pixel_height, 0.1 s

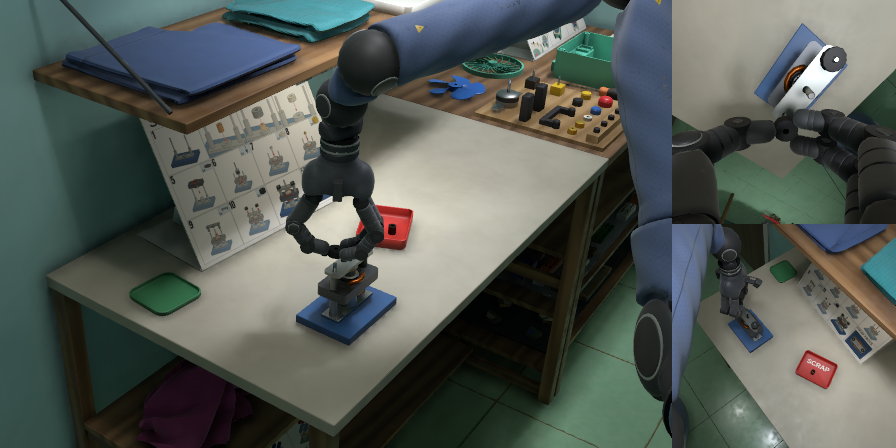R 22 758 1203, -1 100 -1, 100 1 -2, 15, tips 0 -20 158, 15 18 160, -15 17 160. Base. Camera 904, 2 50 86, 100 -3 0

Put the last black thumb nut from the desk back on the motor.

R333258135501499500485t500503499i500495498m500495497 B500500500
